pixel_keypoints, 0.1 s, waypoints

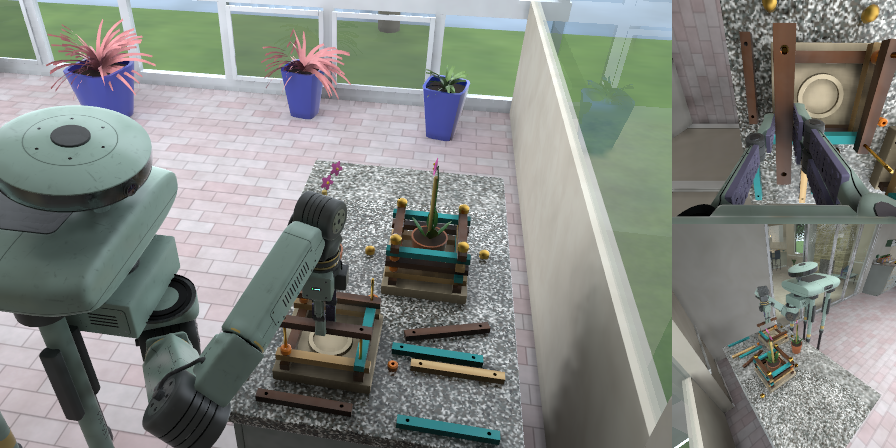R -26 184 1112, 0 81 59, 19 -58 79, 19. Base. Camera 967, 0 -81 -59

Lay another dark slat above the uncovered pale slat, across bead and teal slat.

R484573501484650508486639494 B500500500
